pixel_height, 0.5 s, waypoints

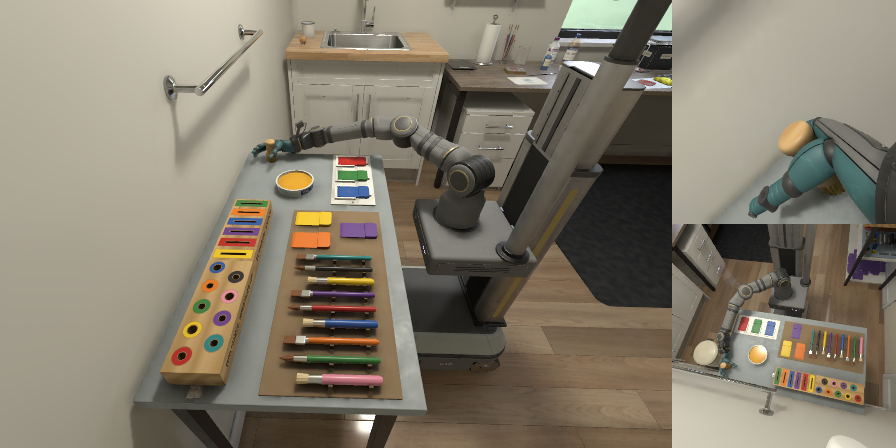R -250 538 970, -55 10 -83, -81 16 56, 69, tips 13 -8 104, 20 73 105, 5 73 104. Base. Camera 577, 1 66 75, 100 -1 0

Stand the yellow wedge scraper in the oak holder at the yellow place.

R267146053500500500502t500504501i500506500m500505501 B500500500
